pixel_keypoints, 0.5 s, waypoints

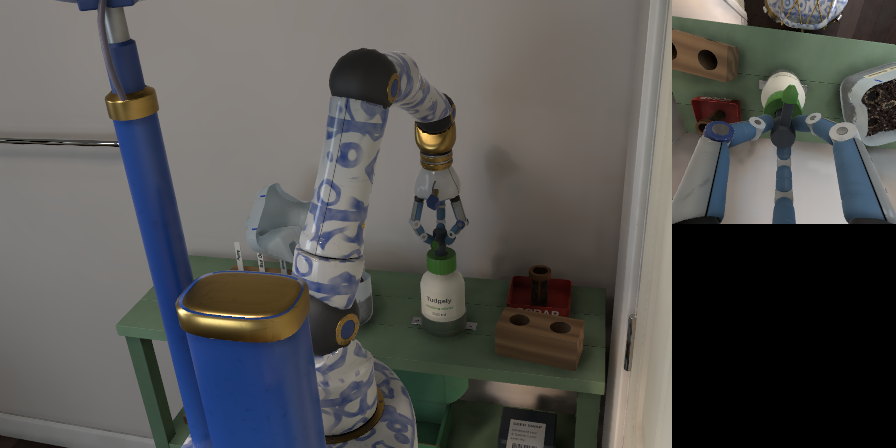R 201 22 1437, 10 88 46, -74 -24 63, 24, tips 0 -21 145, 17 10 145, -17 10 145. Base. Camera 900, -10 -89 -45

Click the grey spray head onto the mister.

R598406488620501479582485498t500477501i521512501m480512501 B500500500
